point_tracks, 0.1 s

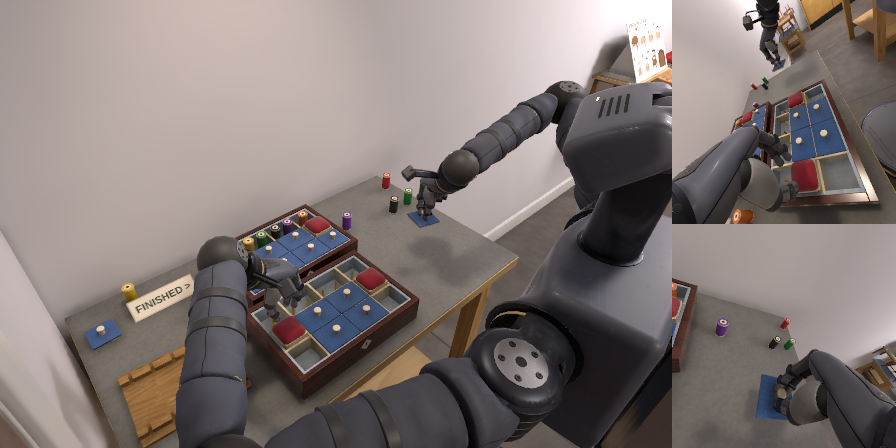R 224 -28 1096, -5 78 62, -7 -62 78, 4, tips 14 36 125, 24 56 126, 6 54 125, -10 42 56, -22 42 51. L -99 159 824, 1 80 60, -50 53 -69, 28, tips 15 -25 124, 23 -69 126, 6 -68 125, -10 -41 65, -22 -40 58. Base. Camera 776, 0 -80 -60
0: (433.0, 170.9, 1.021)
1: (425.0, 214.6, 1.086)
2: (422.8, 209.0, 1.105)
3: (0.014, 0.036, 0.125)
4: (0.024, 0.056, 0.126)
5: (0.006, 0.054, 0.125)
6: (-0.010, 0.042, 0.056)
7: (-0.022, 0.042, 0.051)
10: (276.8, 259.4, 0.752)
11: (275.3, 315.4, 0.807)
12: (290.2, 298.6, 0.841)
13: (0.015, -0.025, 0.124)
14: (0.023, -0.069, 0.126)
15: (0.006, -0.068, 0.125)
16: (-0.010, -0.041, 0.065)
17: (-0.022, -0.040, 0.058)
base: (0.000, 0.000, 0.000)

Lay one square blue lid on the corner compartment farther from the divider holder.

0: (425.6, 171.4, 1.000)
1: (417.7, 215.8, 1.066)
2: (414.0, 211.1, 1.080)
3: (0.016, 0.049, 0.121)
4: (0.022, 0.048, 0.124)
5: (0.006, 0.050, 0.123)
6: (-0.011, 0.042, 0.056)
7: (-0.021, 0.042, 0.050)
10: (262.3, 258.8, 0.747)
11: (260.4, 315.1, 0.803)
12: (276.0, 298.4, 0.836)
16: (-0.010, -0.040, 0.066)
17: (-0.022, -0.040, 0.059)
